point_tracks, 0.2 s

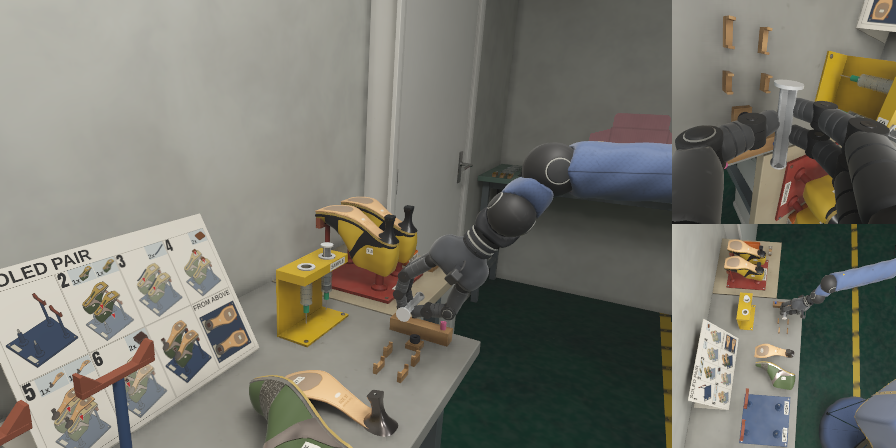R 150 157 950, -54 66 52, -71 -69 14, 6, tips 0 -15 174, 15 14 177, -15 13 177. Base. Camera 1380, 2 -96 -28
0: (453.0, 265.7, 0.887)
1: (416.7, 308.1, 0.948)
2: (407.1, 298.8, 0.952)
3: (0.000, -0.015, 0.174)
4: (0.015, 0.014, 0.177)
5: (-0.015, 0.013, 0.177)
base: (0.000, 0.000, 0.000)

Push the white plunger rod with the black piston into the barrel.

0: (459.7, 272.5, 0.881)
1: (415.7, 305.2, 0.951)
2: (410.9, 296.0, 0.957)
3: (0.000, 0.000, 0.168)
4: (0.015, 0.001, 0.171)
5: (-0.015, -0.002, 0.171)
